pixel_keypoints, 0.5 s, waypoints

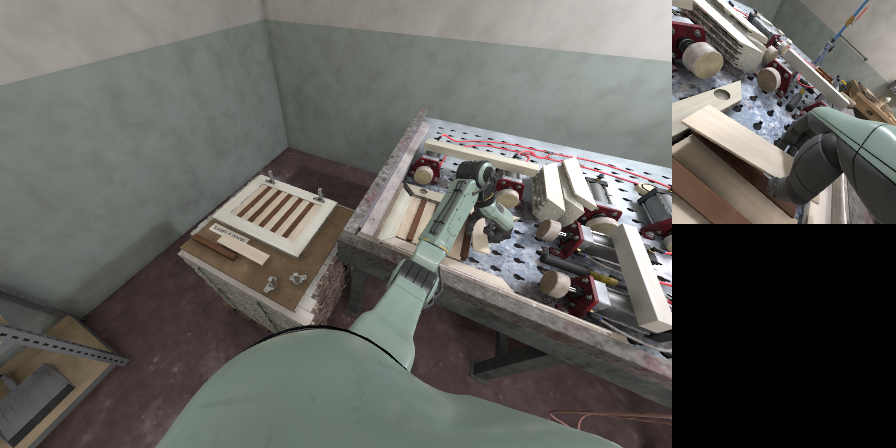R 492 33 763, 0 64 77, 94 27 -23, 44, tips 19 24 149, 31 87 150, 8 88 150, -14 52 67. Base. Head -15 50. Camera 1479, 0 -64 -77

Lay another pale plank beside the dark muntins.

R675496488646525490662534489t501512498i499494499m500494499r500500500 B500500500
